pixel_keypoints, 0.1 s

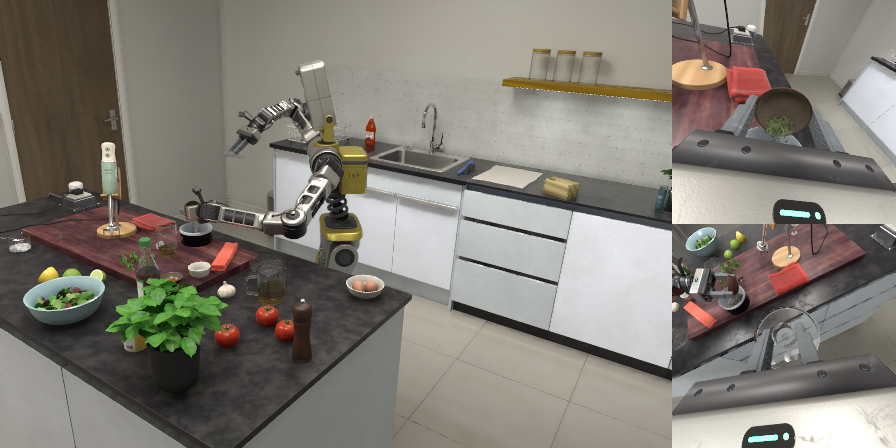R -434 -315 2273, -61 75 -26, -65 -29 70, 31. L -543 -55 2018, -56 -8 82, 82 -18 54, 70. Base. Camera 831, 3 -93 -36

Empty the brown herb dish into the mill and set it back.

R416360500400391502396387498 L369484500367474497347480500 B500500500
